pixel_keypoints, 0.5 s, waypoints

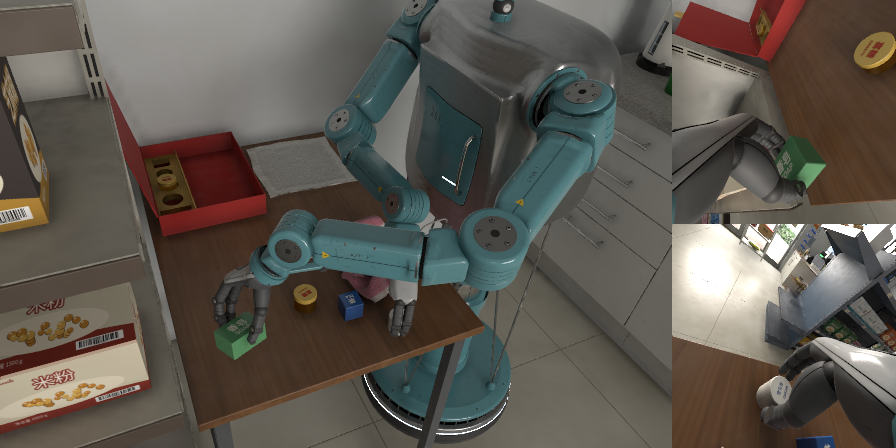R 127 182 1033, -4 77 63, -11 63 -77, 53, tips 15 13 125, 21 81 126, 4 81 125. L -164 177 895, -18 96 23, 75 28 -60, 45, tips 15 -15 125, 21 -75 125, 4 -76 125. Base. Camera 827, 4 -77 -63

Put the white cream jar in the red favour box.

R571571500563619494563653506t500508500i500490500m500491500 L414555500413662505395644495t501486498i500508499m500505499 B500500500
